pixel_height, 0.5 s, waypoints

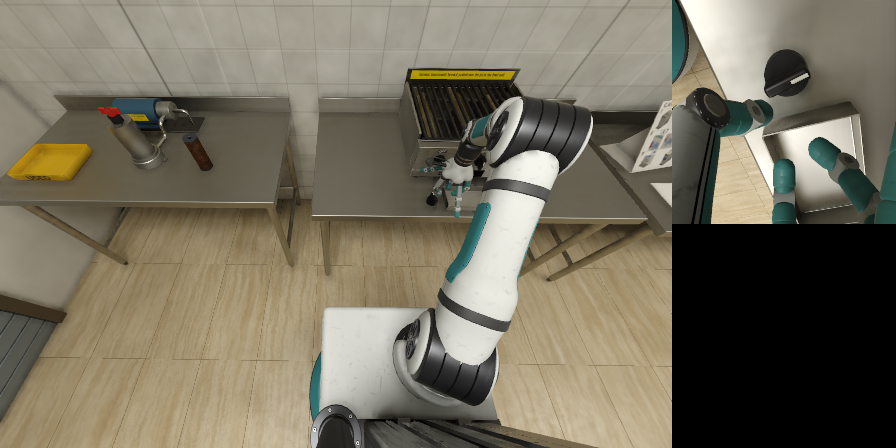R 410 723 615, 0 100 0, 94 0 33, 39, tips 0 -27 147, 113 -37 129, 16 22 147, -17 23 146, -113 -37 129. Base. Camera 803, 0 84 54, 100 0 0

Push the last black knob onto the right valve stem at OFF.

R439184096500522500486t500506500i500500501m496494500r504494500l500500499 B500500500
